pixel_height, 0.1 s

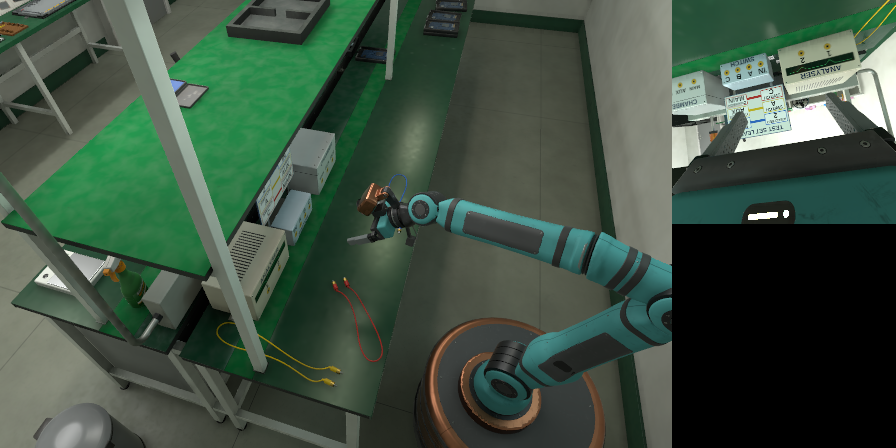R 41 923 810, -78 57 26, -31 0 -95, 110. Camera 1177, -2 75 66, 100 3 0

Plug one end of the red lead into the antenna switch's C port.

R357226250500501500500
